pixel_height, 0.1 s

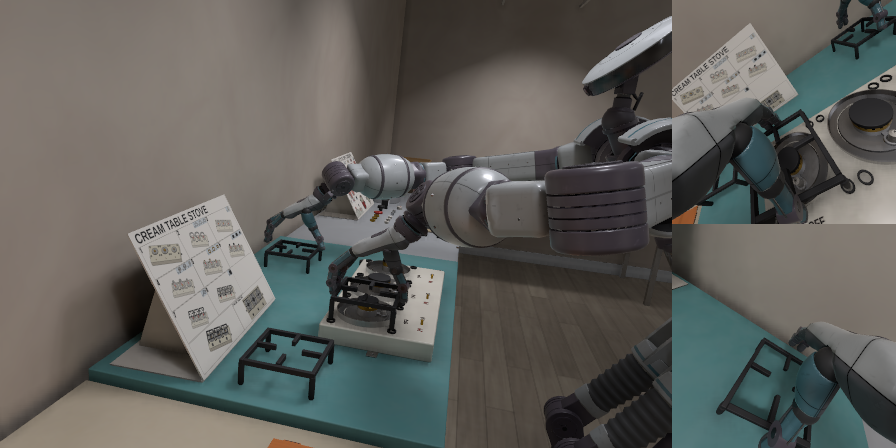R -95 467 1581, -1 100 0, -97 -1 24, 119, tips 22 -31 141, 30 147 143, 6 147 144. L 108 430 1121, -1 100 0, 97 1 -24, 119, tips 21 22 147, 30 -137 149, 6 -137 151. Base. Camera 532, 2 24 97, 100 -8 0

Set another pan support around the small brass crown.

R293245060t500499499i500500500m500500500 L368292099t498476505i499522506m500512502 B500500500
